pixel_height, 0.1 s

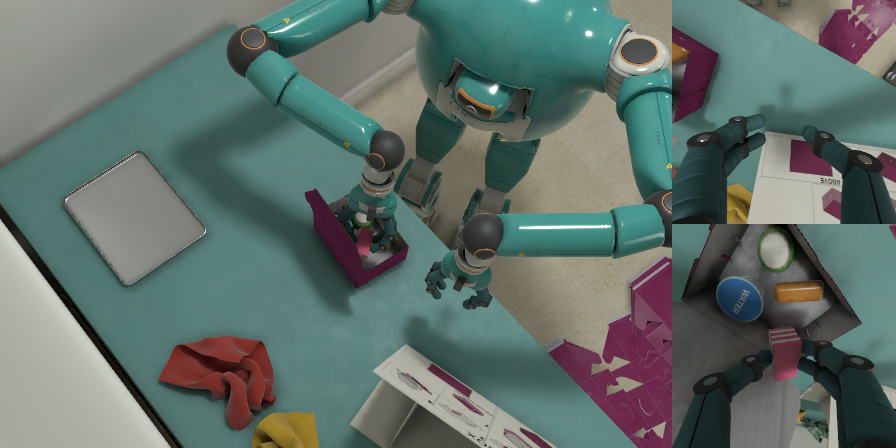R 114 1518 663, -9 95 -31, 99 5 -16, 24, tips 0 -20 145, 12 21 146, -12 21 146. L 279 1491 541, -5 100 -8, 88 0 -48, 40, tips 0 29 145, 12 -28 147, -12 -28 146. Base. Camera 1624, 4 91 42, 100 -4 0

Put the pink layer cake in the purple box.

R361245079500500500485t500506498i500496499m500497499 L453295133t500500500i500500500m500500500 B500500500
